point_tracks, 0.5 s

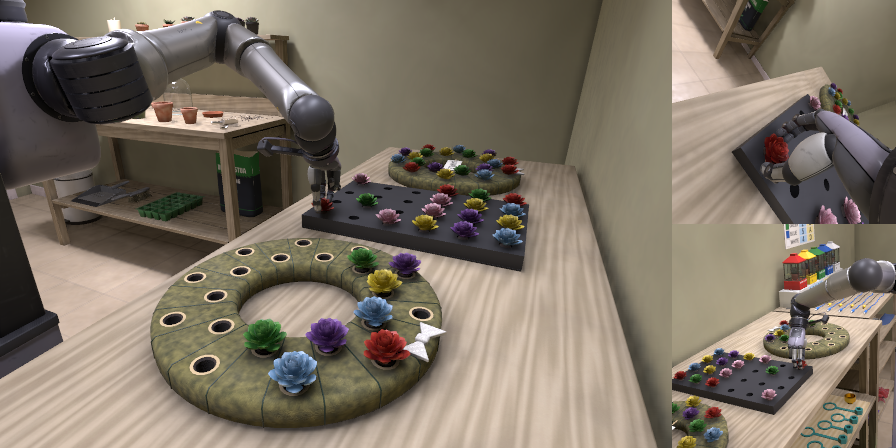R -28 -42 790, -1 92 39, 25 -38 89, 40, tips 13 13 104, 20 66 105, 5 66 105, -8 34 52. Base. Camera 1177, 1 -92 -39
0: (320.7, 140.1, 0.743)
1: (316.5, 206.6, 0.763)
2: (325.1, 196.4, 0.817)
3: (0.013, 0.013, 0.104)
4: (0.020, 0.066, 0.105)
5: (0.005, 0.066, 0.105)
6: (-0.008, 0.034, 0.052)
base: (0.000, 0.000, 0.000)

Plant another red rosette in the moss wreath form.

0: (326.2, 104.6, 0.696)
1: (321.5, 175.1, 0.724)
2: (330.5, 169.0, 0.762)
3: (0.013, 0.019, 0.104)
4: (0.020, 0.062, 0.104)
5: (0.006, 0.062, 0.105)
6: (-0.008, 0.035, 0.049)
